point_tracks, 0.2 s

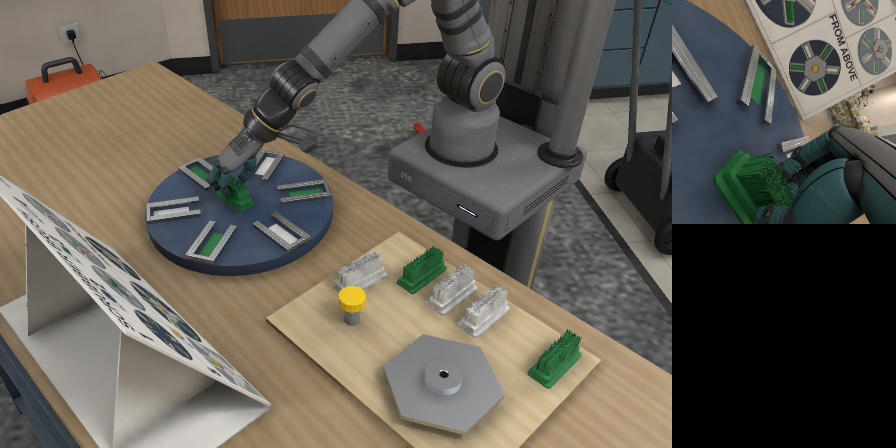R -185 -66 1151, -23 59 78, -76 39 -52, 17, tips 13 22 104, 18 51 106, 2 52 105. Base. Camera 726, 0 -77 -63
0: (238.3, 138.7, 1.057)
1: (239.0, 181.7, 1.160)
2: (221.5, 189.1, 1.141)
3: (0.013, 0.022, 0.104)
4: (0.018, 0.051, 0.106)
5: (0.002, 0.052, 0.105)
base: (0.000, 0.000, 0.000)

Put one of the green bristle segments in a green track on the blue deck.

0: (234.7, 136.2, 1.063)
1: (232.0, 180.9, 1.162)
2: (221.6, 185.1, 1.151)
3: (0.019, 0.061, 0.085)
4: (0.016, 0.022, 0.090)
5: (0.004, 0.040, 0.100)
